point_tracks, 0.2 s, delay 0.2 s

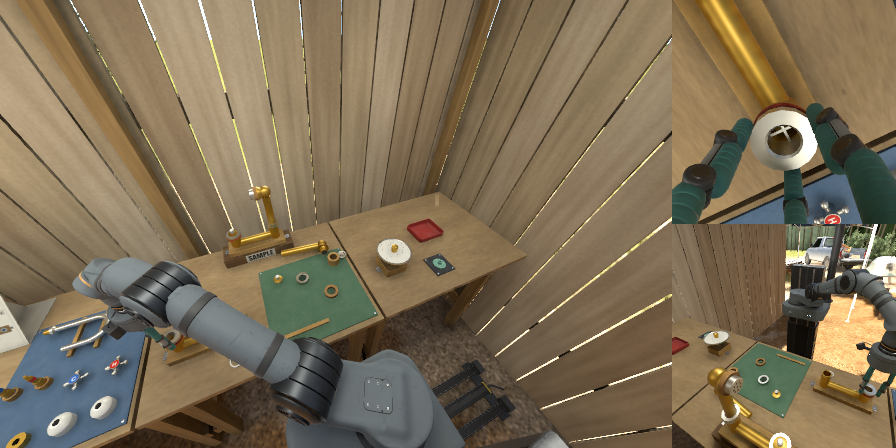R -511 343 687, -1 76 65, 59 53 -61, 56. Base. Camera 811, 0 -75 -66
0: (147.2, 316.0, 0.608)
1: (166.7, 325.0, 0.710)
2: (170.2, 345.7, 0.664)
base: (0.000, 0.000, 0.000)

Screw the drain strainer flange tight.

0: (147.5, 315.9, 0.608)
1: (178.3, 323.2, 0.714)
2: (158.6, 347.1, 0.661)
